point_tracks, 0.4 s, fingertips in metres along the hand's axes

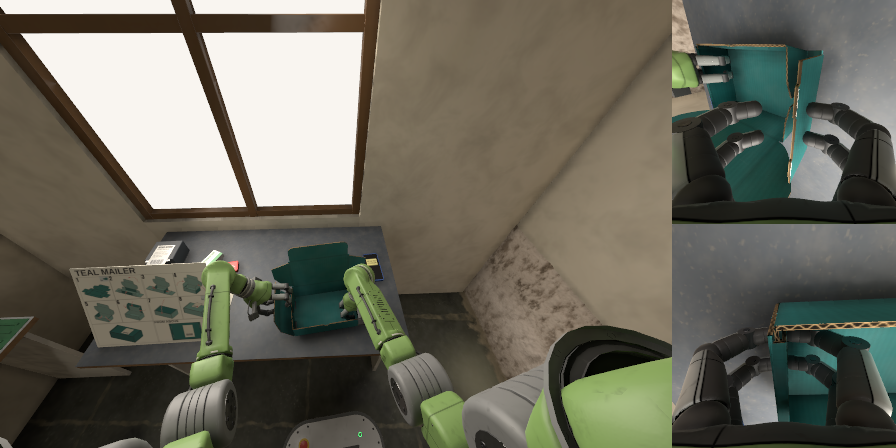R 72 344 863, 0 71 71, -99 10 -10, 4, tips 18 -12 129, 18 8 129, -18 9 130, -18 -12 129. L -187 277 777, 52 54 66, -84 48 27, 43, tips 18 29 130, 18 -30 131, -18 -30 131, -18 30 130. Base. Camera 865, 0 -71 -70
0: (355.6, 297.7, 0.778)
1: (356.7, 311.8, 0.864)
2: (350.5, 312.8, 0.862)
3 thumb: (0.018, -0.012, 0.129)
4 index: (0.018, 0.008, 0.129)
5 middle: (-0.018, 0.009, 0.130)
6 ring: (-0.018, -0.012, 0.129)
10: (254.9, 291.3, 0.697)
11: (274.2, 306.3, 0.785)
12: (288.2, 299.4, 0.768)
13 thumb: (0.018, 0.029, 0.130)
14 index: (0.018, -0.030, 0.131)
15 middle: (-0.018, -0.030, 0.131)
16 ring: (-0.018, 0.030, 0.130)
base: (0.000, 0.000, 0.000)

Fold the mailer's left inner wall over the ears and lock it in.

0: (355.2, 298.9, 0.782)
1: (355.8, 313.2, 0.868)
2: (350.8, 313.9, 0.866)
3 thumb: (0.018, 0.001, 0.121)
4 index: (0.018, -0.011, 0.116)
5 middle: (-0.018, -0.012, 0.116)
6 ring: (-0.018, 0.009, 0.117)
10: (226.2, 301.9, 0.678)
11: (250.6, 315.8, 0.766)
12: (264.0, 308.7, 0.746)
13 thumb: (0.018, 0.029, 0.131)
16 ring: (-0.018, 0.029, 0.131)
